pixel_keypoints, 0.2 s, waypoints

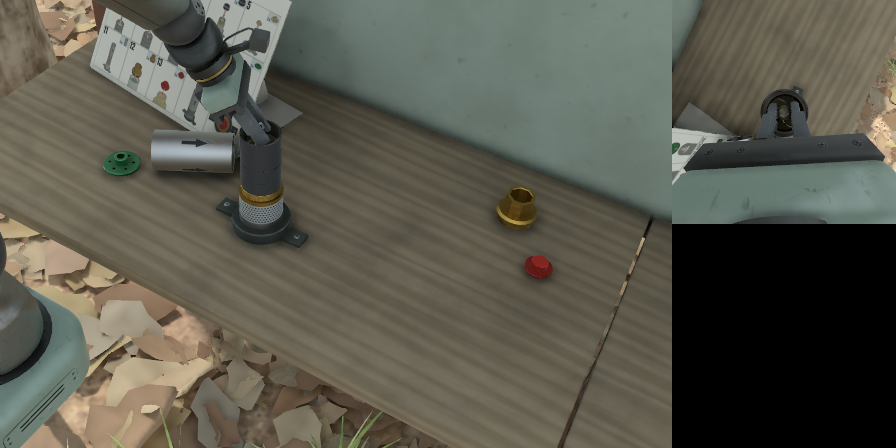R -115 -142 1213, 45 63 63, -1 71 -70, 18. Base. Camera 967, 6 -70 -71

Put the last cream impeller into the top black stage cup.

R383274500425346503423376497 B500500500
